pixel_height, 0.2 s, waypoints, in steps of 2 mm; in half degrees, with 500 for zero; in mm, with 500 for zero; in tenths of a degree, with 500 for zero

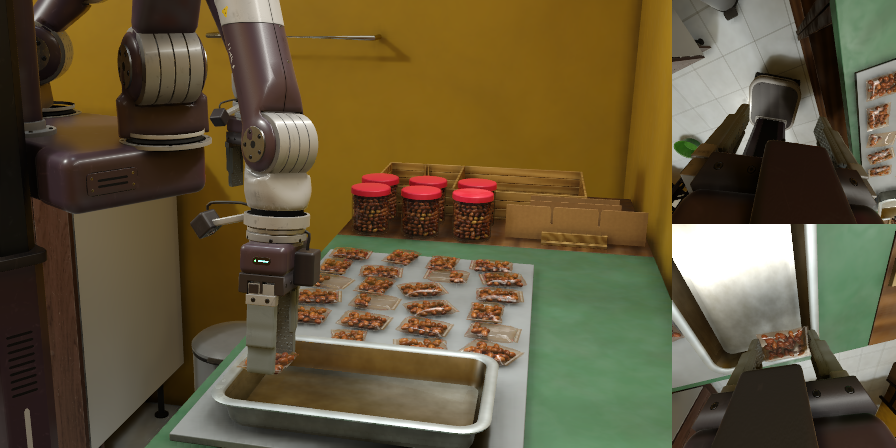R -67 369 840, -4 99 -12, -23 -13 -96, 65. L -148 329 1505, 0 100 0, 70 0 -71, 94. Base. Camera 1248, 0 26 97, 100 -1 0

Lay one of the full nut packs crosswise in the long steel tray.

R270381421500500500490 L253183460500500500500 B500499500
